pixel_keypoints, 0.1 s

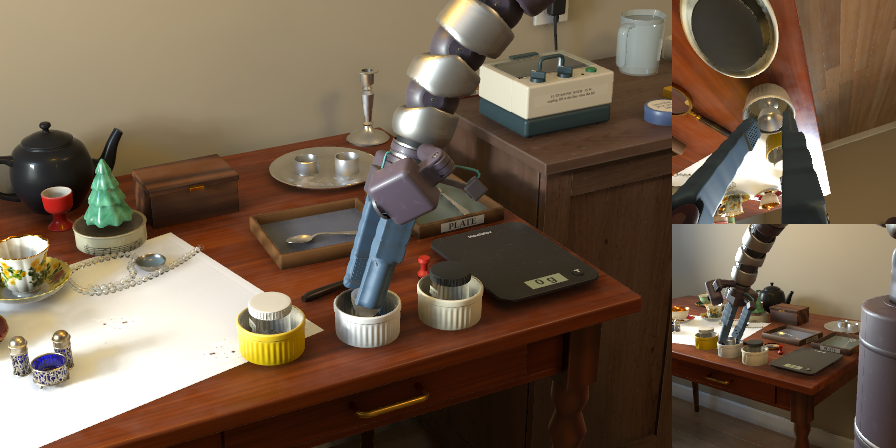R 44 96 1463, -28 93 22, 27 29 -92, 42. Camera 1515, -3 -91 -42

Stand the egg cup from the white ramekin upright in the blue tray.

R559474498526593494537612503
